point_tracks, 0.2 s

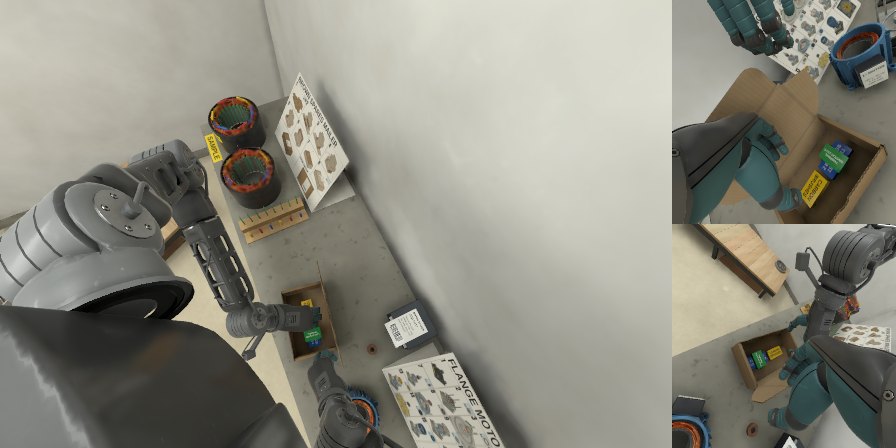R -3 367 685, 34 36 87, -64 -59 49, 42, tips 15 18 124, 21 75 125, 4 75 125, -12 76 121. L -103 274 825, -6 20 98, -100 -7 -4, 50, tips 15 -13 124, 21 -78 126, 4 -78 125, -12 -78 122. Base. Head 55 69. Camera 1029, 0 -36 -93
0: (313.3, 382.2, 0.581)
1: (341.9, 387.0, 0.670)
2: (325.7, 365.1, 0.700)
3: (0.015, 0.018, 0.124)
4: (0.021, 0.075, 0.125)
5: (0.004, 0.075, 0.125)
6: (-0.012, 0.076, 0.121)
10: (296.4, 323.8, 0.708)
11: (287.5, 316.9, 0.824)
12: (311.6, 318.3, 0.827)
13: (0.015, -0.013, 0.124)
14: (0.021, -0.078, 0.126)
15: (0.004, -0.078, 0.125)
16: (-0.012, -0.078, 0.122)
base: (0.000, 0.000, 0.000)
head: (0.959, 1.199)

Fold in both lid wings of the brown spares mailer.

0: (312.5, 381.5, 0.593)
1: (340.6, 386.5, 0.682)
2: (324.8, 364.8, 0.713)
10: (290.4, 303.7, 0.731)
11: (283.7, 297.2, 0.848)
12: (303.7, 304.4, 0.848)
13: (0.015, -0.017, 0.125)
14: (0.021, -0.075, 0.126)
15: (0.004, -0.076, 0.125)
16: (-0.012, -0.076, 0.122)
